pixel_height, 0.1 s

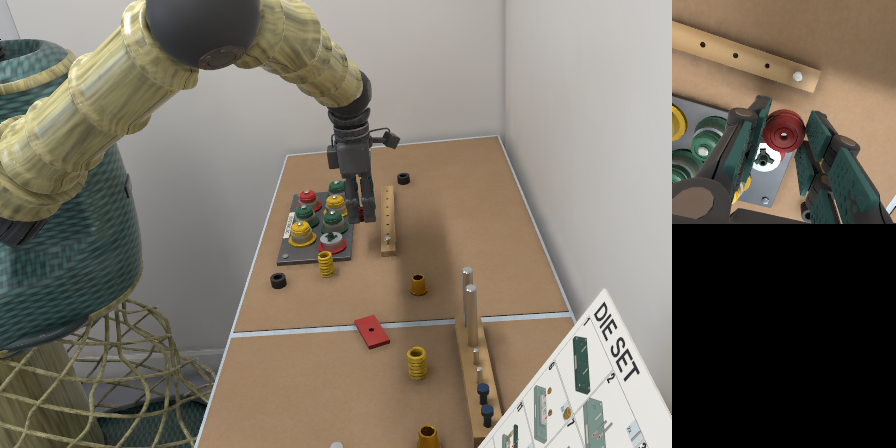R -26 579 1079, 0 100 0, -4 0 -100, 34. Base. Camera 676, -6 49 87, 99 13 0

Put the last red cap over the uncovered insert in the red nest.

R335213086500500501495 B500500500
